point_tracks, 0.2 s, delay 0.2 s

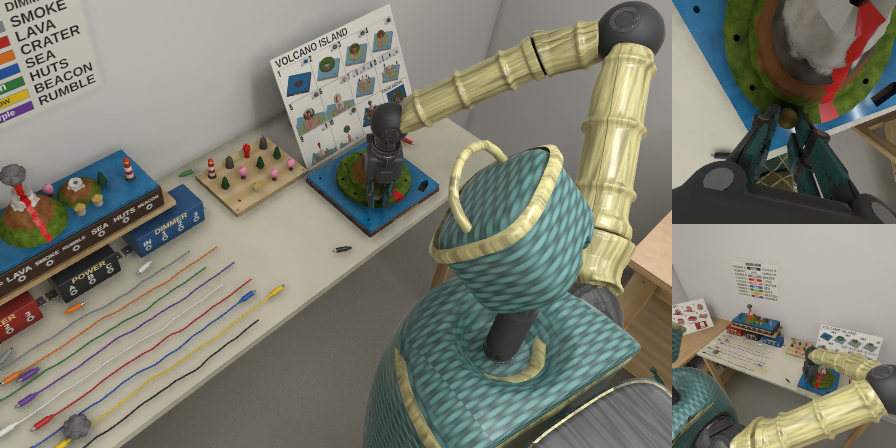R 101 -68 1559, -6 64 76, 100 1 7, 22. Base. Camera 1204, 6 -65 -76
0: (383.1, 159.0, 1.468)
1: (368.5, 194.7, 1.558)
2: (385.7, 195.0, 1.561)
base: (0.000, 0.000, 0.000)

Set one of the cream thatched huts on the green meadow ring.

0: (382.8, 159.6, 1.470)
1: (368.9, 195.2, 1.560)
2: (384.6, 195.5, 1.563)
